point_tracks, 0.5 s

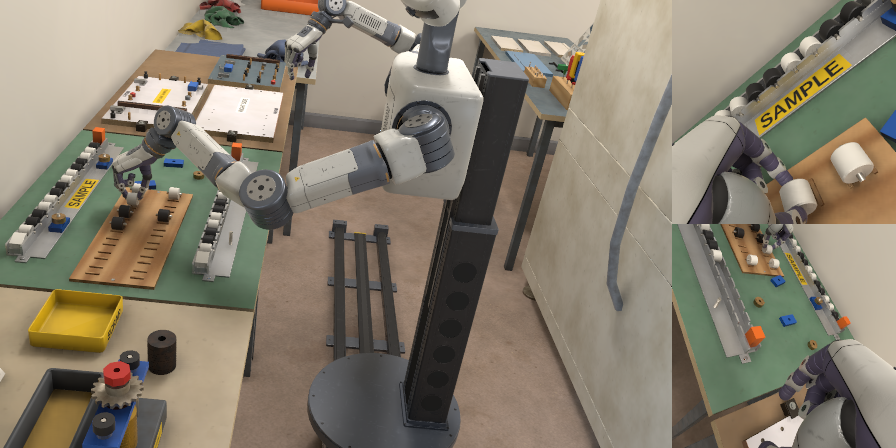R -106 -437 1989, -12 87 48, -77 23 -60, 25, tips 15 19 124, 15 75 125, 6 43 74, -10 40 66, -21 39 59. L -488 -74 1631, -12 87 48, 99 10 5, 10, tips 15 -29 124, 15 -63 125, 7 -44 70, -10 -40 62, -21 -39 55. Base. Camera 813, 12 -87 -48
0: (302.9, 32.4, 1.931)
1: (304.9, 72.8, 2.002)
2: (292.7, 74.3, 1.976)
3: (0.015, 0.019, 0.124)
4: (0.015, 0.075, 0.125)
5: (0.006, 0.043, 0.074)
6: (-0.010, 0.040, 0.066)
7: (-0.021, 0.039, 0.059)
10: (129.8, 145.7, 1.573)
11: (137.5, 192.6, 1.632)
12: (124.9, 191.3, 1.630)
13: (0.015, -0.029, 0.124)
14: (0.015, -0.063, 0.125)
15: (0.007, -0.044, 0.070)
16: (-0.010, -0.040, 0.062)
17: (-0.021, -0.039, 0.055)
base: (0.000, 0.000, 0.000)

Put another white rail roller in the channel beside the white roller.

0: (302.9, 32.3, 1.931)
1: (304.9, 72.8, 2.002)
2: (292.7, 74.3, 1.976)
3: (0.014, 0.020, 0.125)
5: (0.006, 0.044, 0.074)
6: (-0.010, 0.041, 0.066)
10: (164.9, 130.9, 1.594)
11: (169.2, 177.5, 1.653)
12: (160.9, 176.6, 1.651)
13: (0.016, -0.042, 0.120)
14: (0.017, -0.049, 0.121)
15: (0.007, -0.044, 0.065)
16: (-0.009, -0.041, 0.058)
17: (-0.021, -0.040, 0.052)
